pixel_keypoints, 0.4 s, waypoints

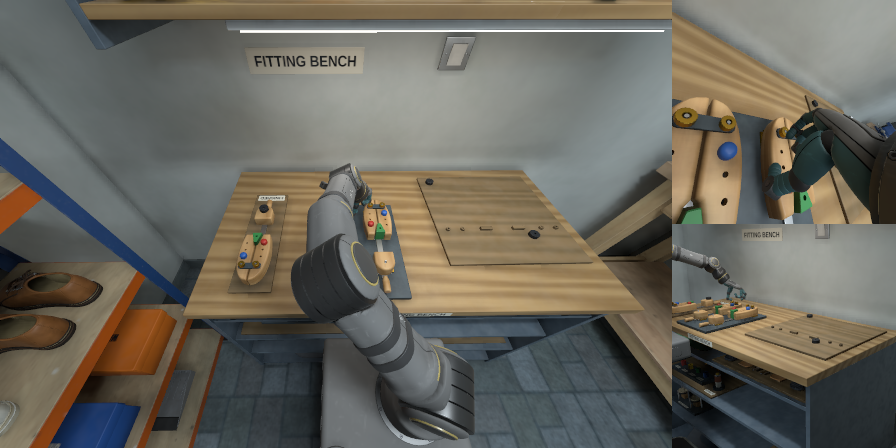R 80 -49 748, 0 65 76, 64 -59 50, 26, tips 13 13 90, 13 66 92, 5 37 62. Base. Head 0 49. Camera 622, 0 -65 -76

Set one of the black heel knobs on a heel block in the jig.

R587437469574490466578473480t500500500i500500500m500499499 B500500500
